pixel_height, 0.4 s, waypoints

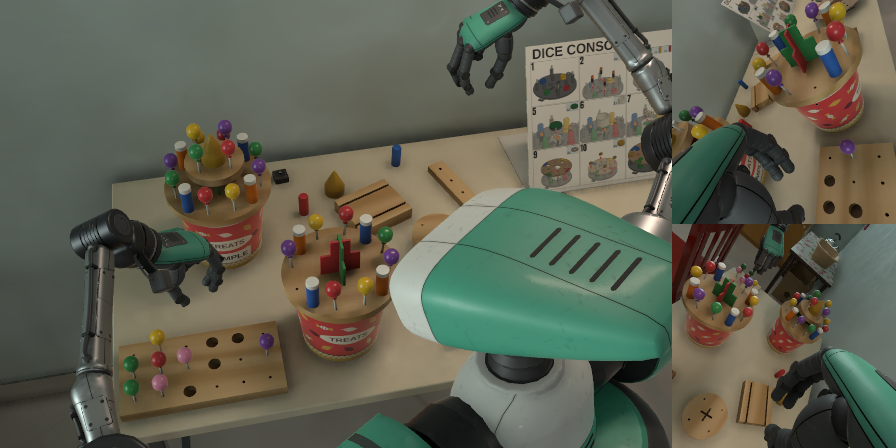R 231 768 1029, 1 100 0, -98 1 -21, 22, tips 15 28 125, 24 65 126, 7 65 126, -10 40 66, -22 40 59. L -218 942 737, 3 100 -1, -73 1 -68, 32, tips 15 -24 124, 23 -70 125, 6 -71 125, -10 -41 66, -22 -39 60. Base. Camera 1126, 0 73 68, 100 0 0

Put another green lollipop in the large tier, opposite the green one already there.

R478082357500500500500t500500500m500500500l501500500 L125350100501455503501t500500500r500500500l500500500 B500500500
